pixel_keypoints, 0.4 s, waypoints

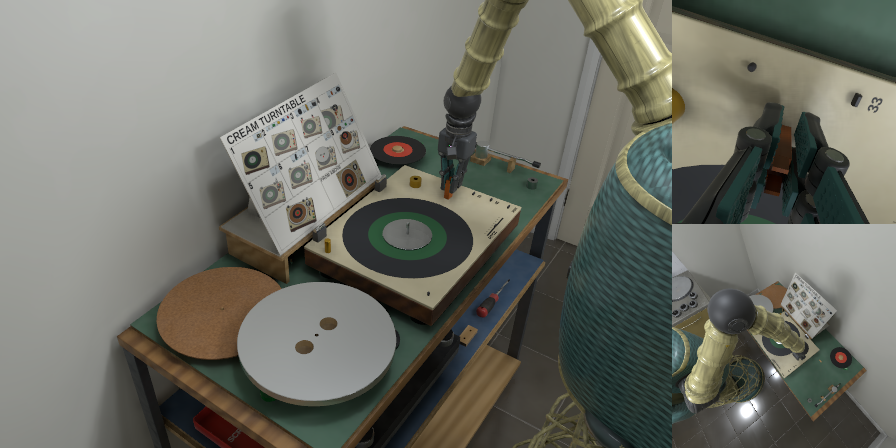R 302 -109 1639, 0 81 59, 80 35 -48, 13. Base. Camera 1042, -1 -80 -60

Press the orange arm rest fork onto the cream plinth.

R619375501605431504624442497 B500500500
